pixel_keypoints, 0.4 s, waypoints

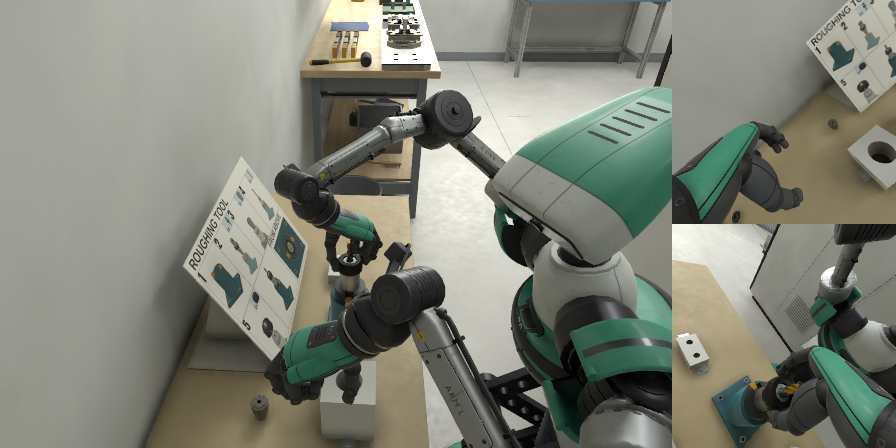R 30 70 969, 1 83 56, 93 -21 29, 47, tips 11 13 124, 24 76 126, 7 74 125, -10 43 56, -22 42 51. L -22 214 642, 2 83 55, 98 10 -18, 61, tips 15 -9 124, 24 -84 125, 7 -85 125, -10 -40 66, -21 -39 59. Base. Camera 1652, -2 -83 -56

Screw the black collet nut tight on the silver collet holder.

R515444474496537465534515486t503492500i500513500m500514500r500498506l500498505 L479646500511753501454740500t500500500i500500500r500500500l501500500 B500500500
